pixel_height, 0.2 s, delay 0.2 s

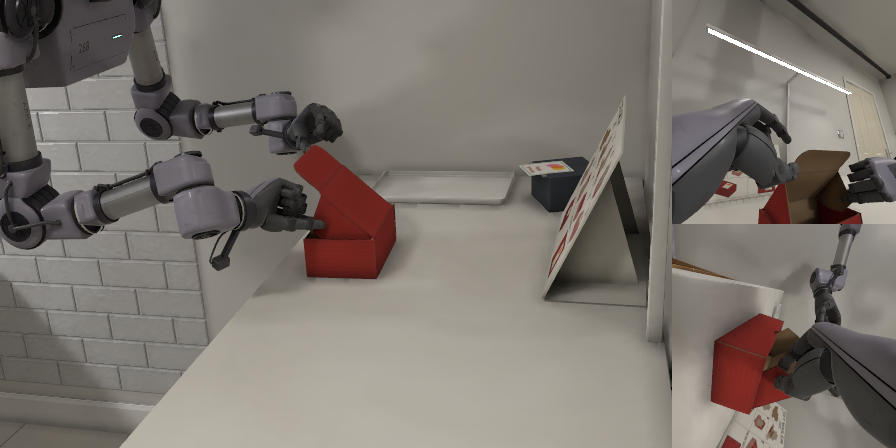R -71 488 1380, 94 33 9, -7 -8 99, 0, tips 15 40 124, 21 53 125, 5 45 63, -12 43 56, -28 40 51. L -67 398 1590, 15 27 -95, -56 82 14, 17, tips 15 -25 124, 22 -69 125, 5 -44 74, -11 -40 66, -27 -38 59. Base. Camera 588, -3 34 94, 100 8 0

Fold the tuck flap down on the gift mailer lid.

R316222099500500500500t501507497i499491497m500500500r500500500l500500500 L316138196485499522501t500500500i500499500m500500499r500500500l500500500 B500500500
